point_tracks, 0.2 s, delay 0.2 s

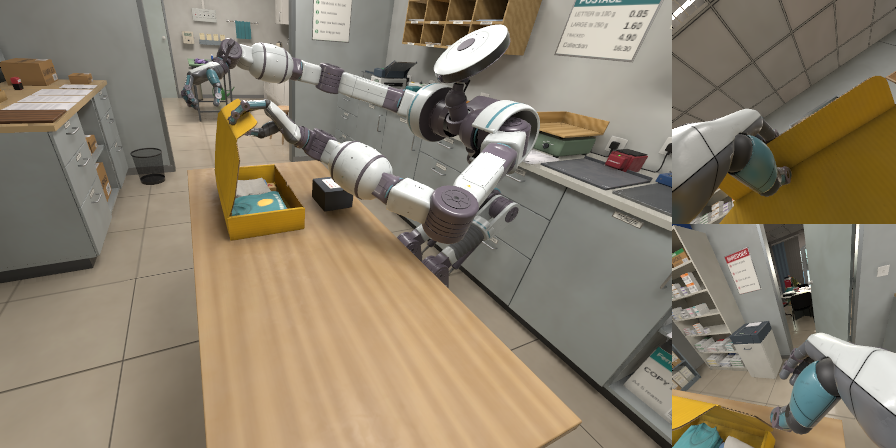R -462 -433 1114, 22 96 -18, -91 14 -38, 49, tips 21 23 153, 30 93 154, 6 93 154. L -274 -274 879, -91 34 -25, 13 80 59, 6, tips 21 -50 151, 30 -76 155, 5 -76 156. Base. Camera 525, 7 -85 -52
0: (199.5, 71.0, 1.136)
1: (214.7, 100.6, 1.128)
2: (193.7, 100.4, 1.101)
3: (0.021, 0.023, 0.153)
4: (0.030, 0.093, 0.154)
5: (0.006, 0.093, 0.154)
10: (277.8, 114.0, 0.909)
11: (238.3, 129.4, 0.886)
12: (235.3, 120.2, 0.871)
13: (0.021, -0.050, 0.151)
14: (0.030, -0.076, 0.155)
15: (0.005, -0.076, 0.156)
base: (0.000, 0.000, 0.000)

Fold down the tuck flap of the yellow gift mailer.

0: (198.9, 71.6, 1.137)
1: (214.2, 101.1, 1.128)
2: (193.2, 101.0, 1.102)
3: (0.021, 0.023, 0.154)
10: (276.1, 119.3, 0.914)
11: (239.4, 140.1, 0.902)
12: (233.8, 127.0, 0.878)
13: (0.021, -0.039, 0.153)
14: (0.029, -0.079, 0.154)
15: (0.006, -0.080, 0.153)
